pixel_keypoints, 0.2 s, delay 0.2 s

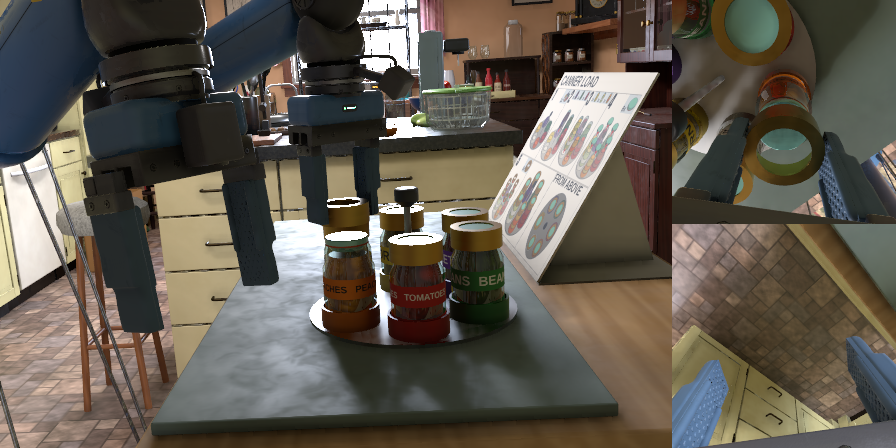R -86 42 467, 18 98 12, 59 -20 78, 94. L 8 -18 778, 7 98 21, -83 17 -53, 55. Base. Camera 290, -7 -98 -20

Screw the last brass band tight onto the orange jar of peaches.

R330322500 L501331503484503506533488499 B500500500
